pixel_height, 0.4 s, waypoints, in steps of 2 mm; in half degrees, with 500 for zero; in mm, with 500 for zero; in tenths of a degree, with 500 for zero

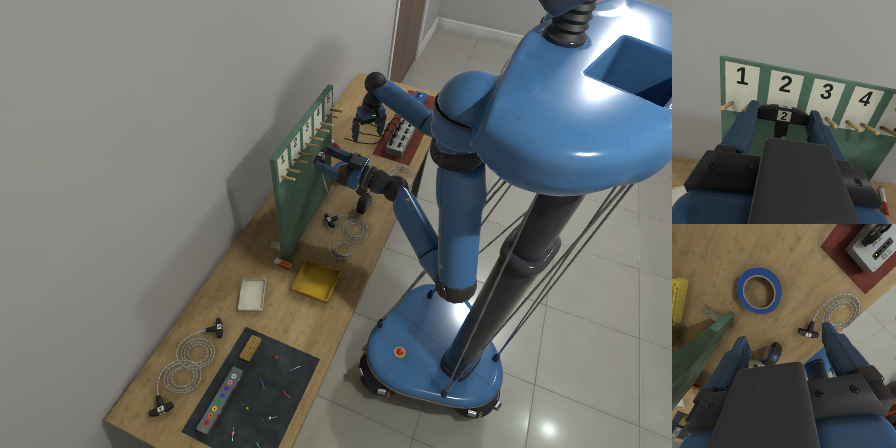R 148 1083 1321, -4 100 3, 91 3 42, 94. L -11 876 957, -91 -14 39, 39 0 92, 64. Base. Camera 2044, 2 78 63, 100 -3 0

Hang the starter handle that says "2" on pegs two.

R366133481500500500500 L306153581500500500490 B500500500
